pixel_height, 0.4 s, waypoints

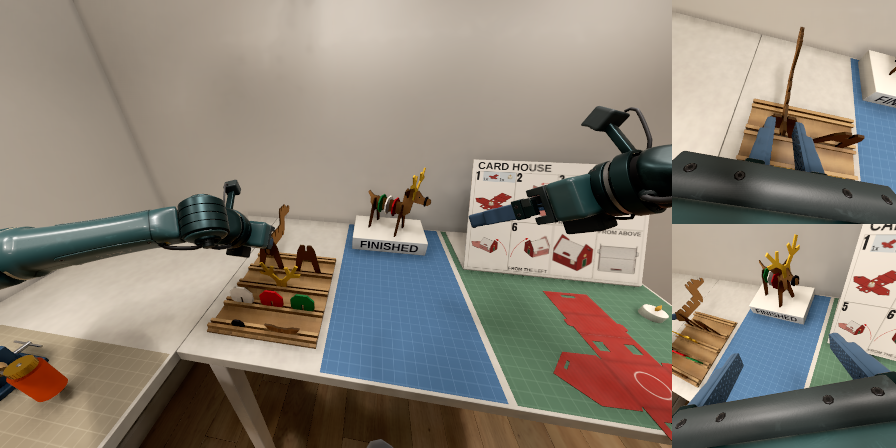R 282 178 330, -28 64 72, 93 0 36, 110. L -176 313 438, 10 70 71, 99 1 -15, 23. Base. Camera 431, 0 52 86, 100 0 0

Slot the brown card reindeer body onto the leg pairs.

R504212252 L274221124499500500500
